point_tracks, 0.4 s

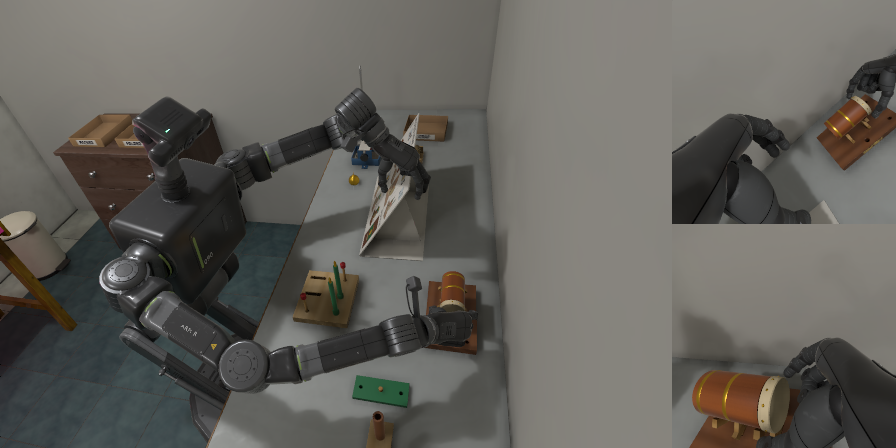R 277 206 981, 25 -4 97, 97 7 -25, 47, tips 14 3 124, 15 88 125, 7 43 68, -10 42 59, -22 41 53. L 157 -81 998, 12 74 66, -92 -16 35, 67, tips 15 -5 124, 24 -88 125, 6 -88 125, -10 -40 66, -22 -39 60. Base. Camera 925, -12 -75 -66
0: (453.5, 323.9, 0.865)
1: (437.7, 308.5, 0.989)
2: (467.3, 312.0, 0.973)
3: (0.014, 0.003, 0.124)
4: (0.015, 0.088, 0.125)
5: (0.007, 0.043, 0.068)
6: (-0.010, 0.042, 0.059)
7: (-0.022, 0.041, 0.053)
10: (399.6, 146.1, 0.919)
11: (382.9, 186.9, 1.014)
12: (418.6, 191.8, 0.983)
13: (0.015, -0.005, 0.124)
14: (0.024, -0.088, 0.125)
15: (0.006, -0.088, 0.125)
16: (-0.010, -0.040, 0.066)
17: (-0.022, -0.039, 0.060)
base: (0.000, 0.000, 0.000)

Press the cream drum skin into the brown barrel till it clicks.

0: (453.2, 330.2, 0.854)
1: (437.3, 313.8, 0.978)
2: (467.2, 317.4, 0.961)
3: (0.015, 0.003, 0.124)
4: (0.015, 0.089, 0.125)
5: (0.007, 0.044, 0.073)
6: (-0.010, 0.041, 0.065)
7: (-0.022, 0.040, 0.058)
10: (399.6, 146.1, 0.919)
11: (382.9, 187.0, 1.014)
12: (418.6, 191.9, 0.983)
13: (0.015, -0.006, 0.124)
16: (-0.010, -0.040, 0.065)
17: (-0.021, -0.039, 0.060)
